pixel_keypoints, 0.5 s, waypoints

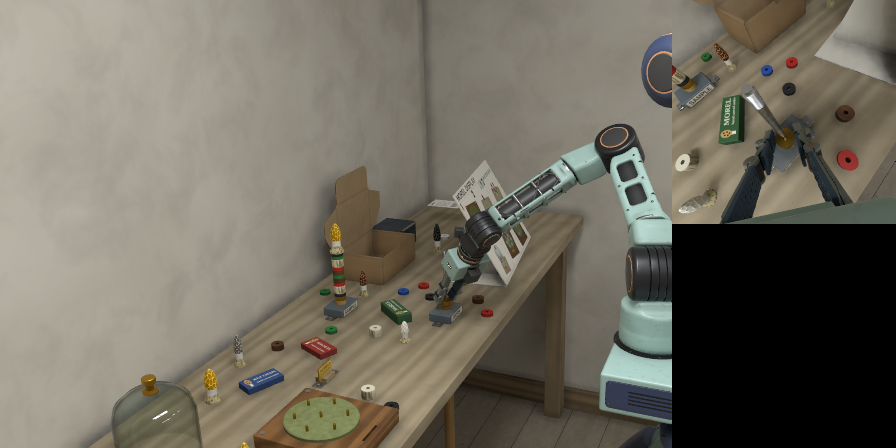R 289 186 2022, -20 62 76, 89 -20 40, 31. Base. Camera 891, -7 -95 -31

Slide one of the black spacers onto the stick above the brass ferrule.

R623567500598611499619602501 B500500500
